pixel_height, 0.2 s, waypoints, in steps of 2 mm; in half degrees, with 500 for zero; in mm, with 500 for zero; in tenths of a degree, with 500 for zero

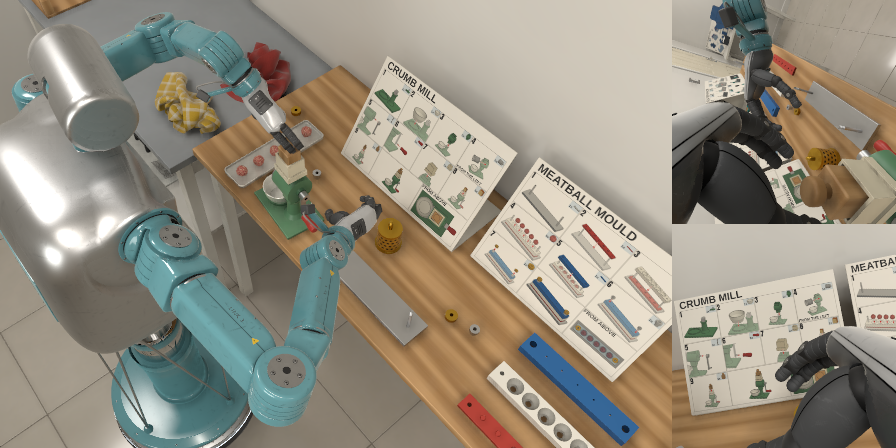R 36 1064 766, -24 61 75, 95 -2 32, 63, tips 15 8 124, 24 86 125, 7 86 125. L -101 982 899, 33 91 26, -59 -1 81, 60, tips 15 -9 125, 24 -84 126, 7 -84 125. Base. Camera 2150, 1 83 56, 100 -1 0

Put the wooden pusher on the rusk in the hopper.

R347207544500500500501t500500500i500500500m500500500 L284134585500500499501t500500500i500500500m500500500 B500500500
